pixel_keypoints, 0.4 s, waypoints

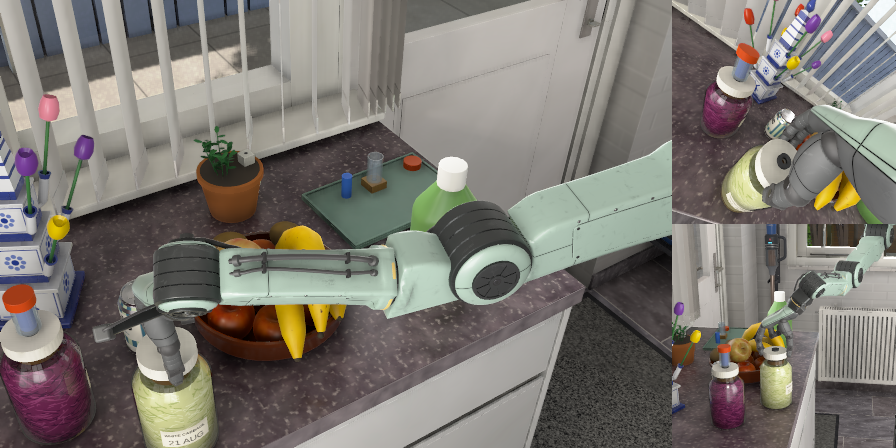R -232 169 1045, -2 78 63, -41 -58 70, 73, tips 20 8 149, 31 100 150, 8 100 150, -13 51 68. Base. Camera 993, 2 -78 -63

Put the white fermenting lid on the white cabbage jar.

R318591499339723498322649501t500499500i500501500m500501500r500499500 B500500500
